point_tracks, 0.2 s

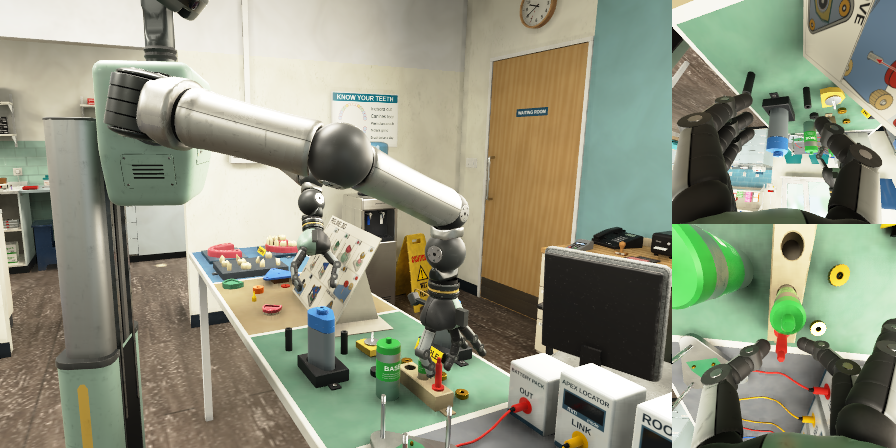R 207 283 940, -1 99 16, 81 -9 58, 31, tips 0 -25 145, 23 102 129, 0 23 146, -23 103 129. L -53 156 1251, 7 93 -36, 99 -3 12, 72, tips 0 46 145, 23 -44 147, 0 -44 147, -23 -44 147. Base. Camera 525, 0 -98 -17
0: (441.6, 307.1, 0.920)
1: (430.1, 368.1, 0.925)
2: (447.4, 361.5, 0.954)
3: (0.000, -0.025, 0.145)
4: (0.023, 0.102, 0.129)
5: (0.000, 0.023, 0.146)
6: (-0.023, 0.103, 0.129)
10: (312.6, 239.2, 1.294)
11: (332.3, 281.1, 1.257)
12: (297.6, 282.6, 1.246)
13: (0.000, 0.046, 0.145)
14: (0.023, -0.044, 0.147)
15: (0.000, -0.044, 0.147)
16: (-0.023, -0.044, 0.147)
base: (0.000, 0.000, 0.000)

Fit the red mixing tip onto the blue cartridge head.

0: (440.5, 318.1, 0.923)
1: (430.6, 378.4, 0.930)
2: (445.4, 372.4, 0.955)
3: (0.000, -0.021, 0.145)
4: (0.023, 0.103, 0.130)
5: (0.000, 0.020, 0.146)
6: (-0.023, 0.102, 0.129)
10: (312.4, 239.1, 1.294)
11: (332.1, 281.0, 1.256)
12: (297.4, 282.6, 1.245)
14: (0.023, -0.044, 0.146)
